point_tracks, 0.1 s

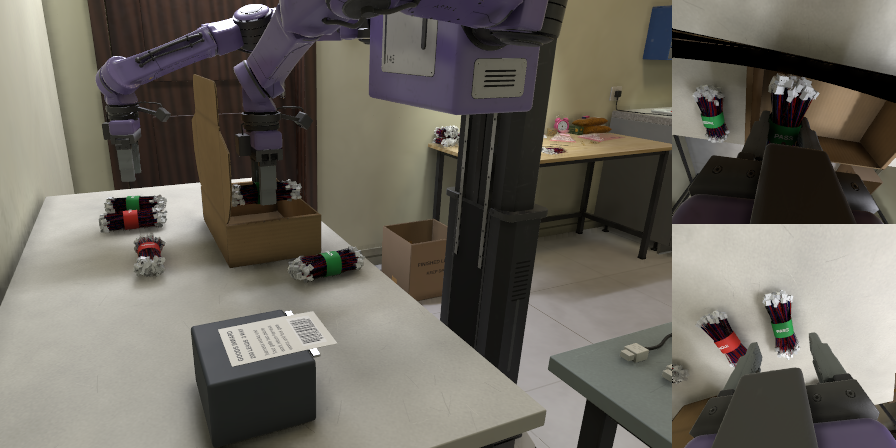R -474 -120 1185, 0 94 33, -19 -33 93, 69. L -134 -55 959, 0 95 33, -39 -30 87, 39. Base. Camera 379, 0 -94 -33
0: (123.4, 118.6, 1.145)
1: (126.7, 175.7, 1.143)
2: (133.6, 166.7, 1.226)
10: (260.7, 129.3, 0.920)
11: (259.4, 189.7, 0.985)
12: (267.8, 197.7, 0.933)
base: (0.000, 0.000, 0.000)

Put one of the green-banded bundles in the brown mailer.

0: (126.2, 139.6, 1.159)
1: (129.6, 195.8, 1.159)
2: (136.2, 185.8, 1.239)
10: (262.1, 156.3, 0.936)
11: (261.3, 214.5, 0.998)
12: (268.4, 222.5, 0.953)
